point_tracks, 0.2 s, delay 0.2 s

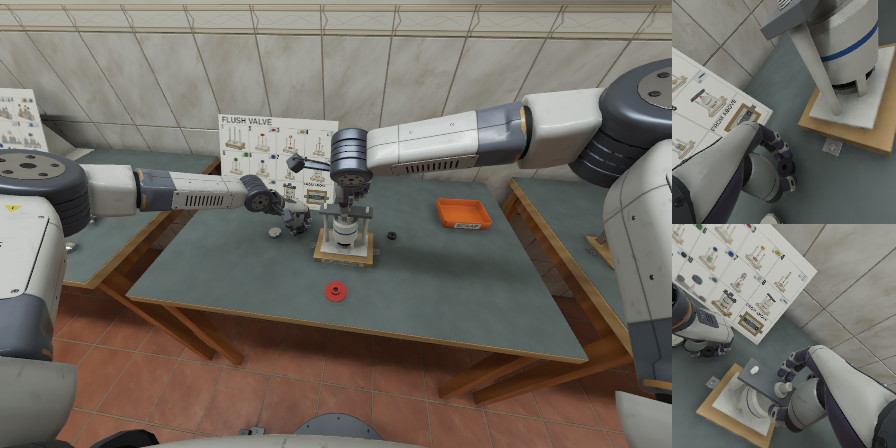R 25 -41 571, 0 71 70, 13 -70 71, 41, tips 15 19 124, 23 74 125, 6 74 125, -10 40 66, -22 39 59. L -118 18 730, 0 71 70, -68 51 -52, 21, tips 15 -27 124, 23 -63 125, 6 -64 125, -10 -43 56, -22 -42 51. Base. Head 3 45. Camera 541, 0 -71 -70
0: (346.2, 165.0, 0.487)
1: (343.5, 215.0, 0.550)
2: (346.0, 199.6, 0.592)
3: (0.015, 0.019, 0.124)
4: (0.023, 0.074, 0.125)
5: (0.006, 0.074, 0.125)
6: (-0.010, 0.040, 0.066)
7: (-0.022, 0.039, 0.059)
10: (294.1, 199.5, 0.646)
11: (293.9, 231.8, 0.719)
12: (303.5, 225.1, 0.741)
13: (0.015, -0.027, 0.124)
14: (0.023, -0.063, 0.125)
15: (0.006, -0.064, 0.125)
16: (-0.010, -0.043, 0.056)
17: (-0.022, -0.042, 0.051)
base: (0.000, 0.000, 0.000)
head: (0.056, 0.781)

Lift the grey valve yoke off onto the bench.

0: (346.2, 166.7, 0.490)
1: (343.7, 214.9, 0.556)
2: (345.7, 202.0, 0.592)
3: (0.015, 0.026, 0.124)
4: (0.024, 0.073, 0.125)
5: (0.006, 0.072, 0.125)
7: (-0.021, 0.039, 0.059)
10: (294.1, 199.7, 0.646)
11: (295.7, 230.6, 0.724)
12: (301.7, 226.5, 0.737)
13: (0.016, -0.042, 0.120)
14: (0.023, -0.057, 0.123)
15: (0.006, -0.057, 0.122)
17: (-0.021, -0.042, 0.051)
head: (0.054, 0.781)
